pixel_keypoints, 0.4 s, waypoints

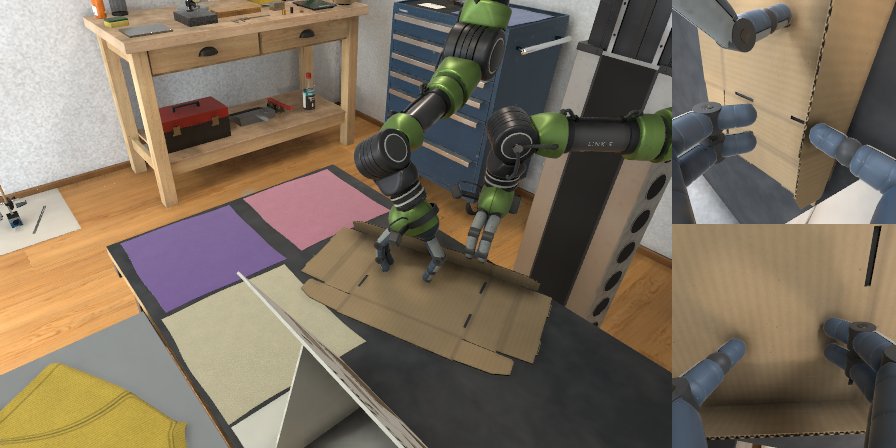R 137 84 920, -2 82 57, -88 -28 38, 63, tips 0 -40 146, 12 40 147, -12 40 147. L 260 68 884, -28 96 6, 39 5 92, 38, tips 0 27 129, 12 -27 130, -12 -27 130. Base. Camera 617, 1 -82 -58

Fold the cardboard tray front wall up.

R577492508589577509552559507t500499500i500497501m500500501 L663448521645540522642540518t500500500i500500500m500500500
